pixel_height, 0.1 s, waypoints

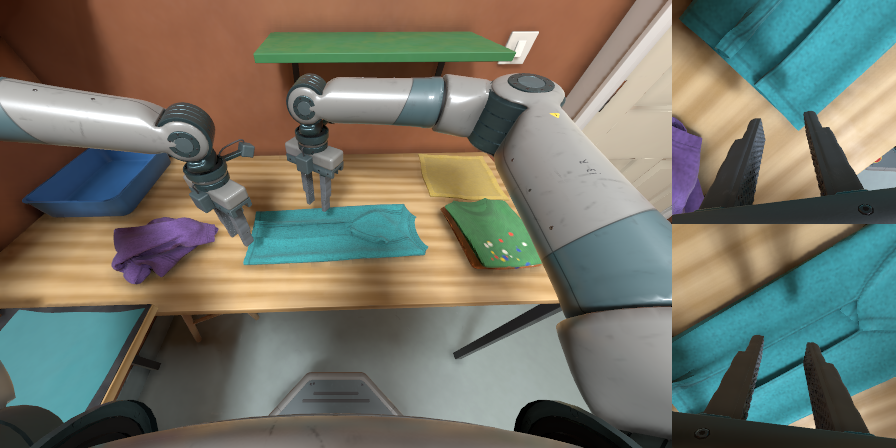R -48 421 445, 1 100 -1, 83 -1 -55, 40. L -232 430 337, 0 100 -1, 83 0 -56, 40. Base. Head 0 49. Camera 513, 0 75 66, 100 0 0

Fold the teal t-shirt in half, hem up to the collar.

R301199089501480501500 L241237081500480500500 B500500500 E501500
